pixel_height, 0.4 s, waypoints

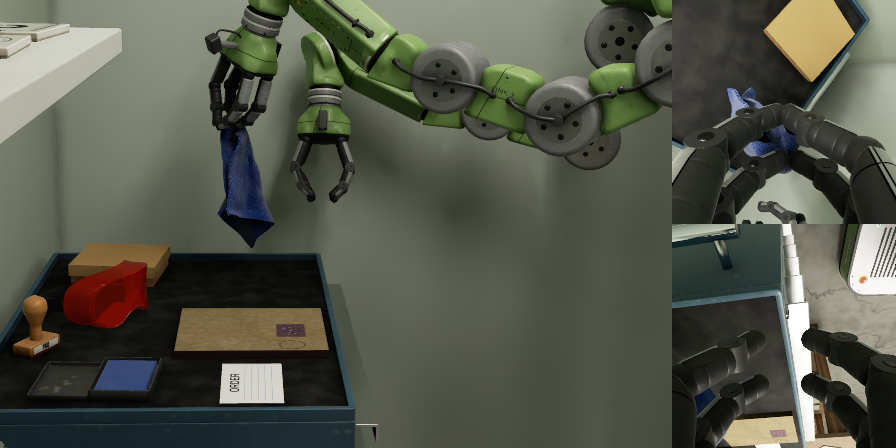R -15 399 1856, 0 94 -34, 100 -1 -3, 24, tips 18 -20 147, 18 20 147, -18 20 146, -18 -19 147. L -161 253 1703, -32 93 16, -62 -33 71, 0, tips 19 3 147, 18 -6 148, -18 -3 147, -18 12 146. Camera 518, 1 24 97, 100 -2 0

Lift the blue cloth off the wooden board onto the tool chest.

R321192118500500500499t500500500i500500500m500500500r500500500 L228118265500500500501t500473483i500541471m500535474r500465478
